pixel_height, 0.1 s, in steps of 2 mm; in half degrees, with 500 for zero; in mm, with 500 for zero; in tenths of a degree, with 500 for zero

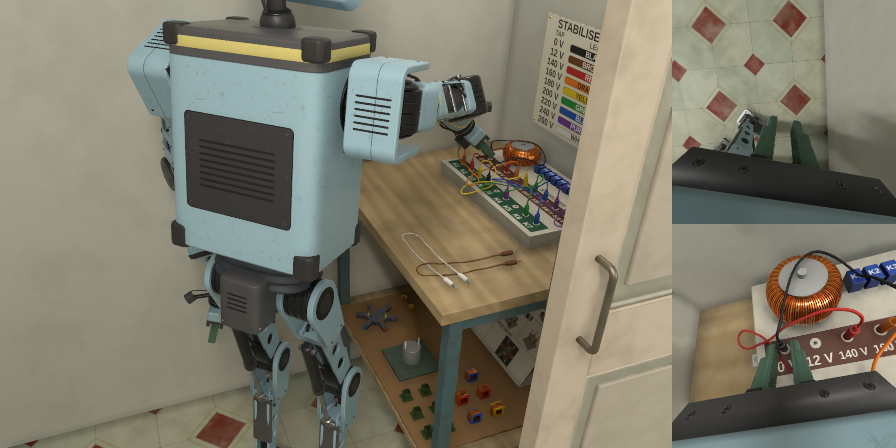R 440 796 1724, 65 73 22, 33 -1 -94, 19. L -373 1208 1391, -26 97 -4, -3 4 100, 20. Base. Camera 1682, -1 52 86, 100 2 0

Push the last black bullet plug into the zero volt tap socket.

R487151443 L212335237 B500500500
